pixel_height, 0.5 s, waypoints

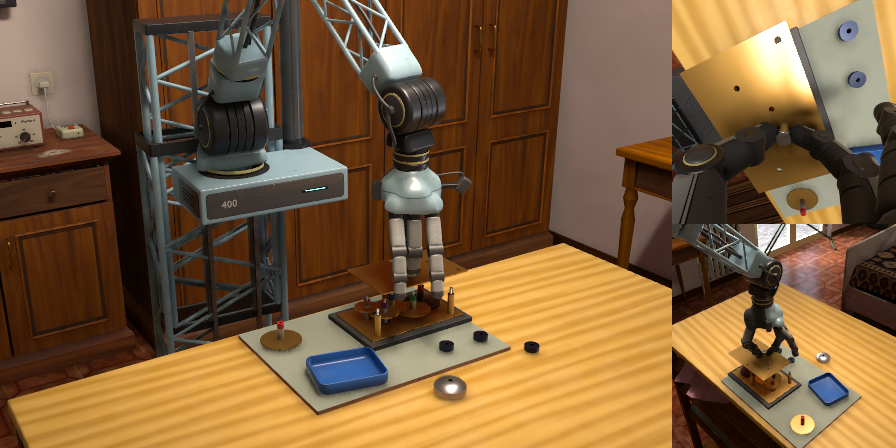R 120 575 1337, 1 100 4, 9 4 -100, 10, tips 0 -18 175, 30 98 176, 0 15 177, -30 94 176. Camera 699, 0 35 94, 100 1 0

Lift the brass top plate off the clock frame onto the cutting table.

R492240113500500500490t500525487i500501499m500462478r500500500
